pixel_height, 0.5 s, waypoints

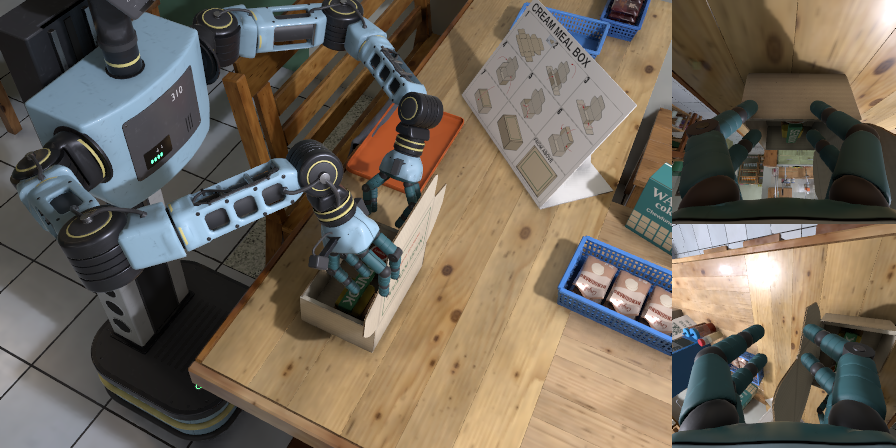R 65 863 625, 41 88 -23, -78 47 42, 39, tips 19 -28 131, 19 28 131, -19 28 131, -19 -28 131. L 113 1044 922, -27 82 -50, 88 0 -47, 54, tips 19 35 131, 19 -35 131, -19 -34 131, -19 35 131. Base. Camera 1139, 1 76 65, 100 -1 0

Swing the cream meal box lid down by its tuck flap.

R388246277496500492488t500507500i500493500m500493500r500507500 L384219079500500500501t500501500i500499500m500499500r500501500 B500501501
